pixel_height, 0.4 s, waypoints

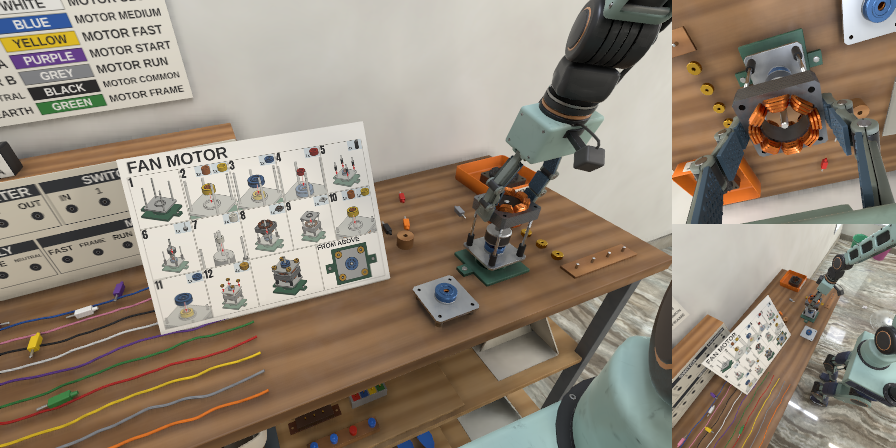R 281 345 512, -9 97 24, -94 0 -34, 79. Base. Camera 489, -3 59 81, 100 6 0

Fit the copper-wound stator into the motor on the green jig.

R506205139500500500489
